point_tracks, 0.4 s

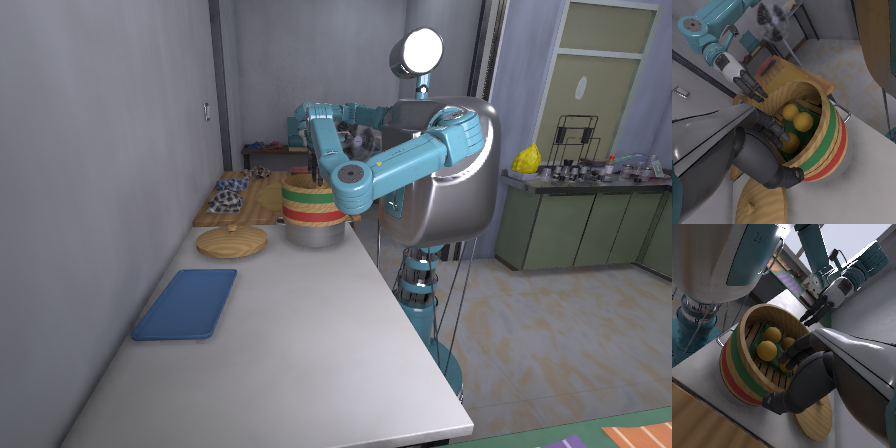R -96 -228 1277, -3 93 36, 18 36 -92, 52, tips 15 13 125, 21 80 125, 4 81 125. L -55 -144 1064, -3 93 35, 17 35 -92, 45, tips 15 -17 124, 21 -77 126, 4 -77 125. Base. Camera 1274, 3 -93 -36
0: (310.7, 133.3, 1.234)
1: (309.5, 163.1, 1.310)
2: (311.5, 166.7, 1.244)
3: (0.015, 0.013, 0.125)
4: (0.021, 0.080, 0.125)
5: (0.004, 0.081, 0.125)
10: (318.6, 141.3, 1.021)
11: (319.4, 181.3, 1.034)
12: (316.9, 176.7, 1.093)
13: (0.015, -0.017, 0.124)
14: (0.021, -0.077, 0.126)
15: (0.004, -0.077, 0.125)
base: (0.000, 0.000, 0.000)

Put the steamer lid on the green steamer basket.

0: (303.2, 131.5, 1.218)
1: (303.2, 161.8, 1.295)
2: (303.4, 165.4, 1.228)
4: (0.021, 0.080, 0.126)
10: (317.6, 138.6, 1.000)
11: (318.6, 179.5, 1.013)
12: (315.9, 174.9, 1.072)
13: (0.015, -0.017, 0.125)
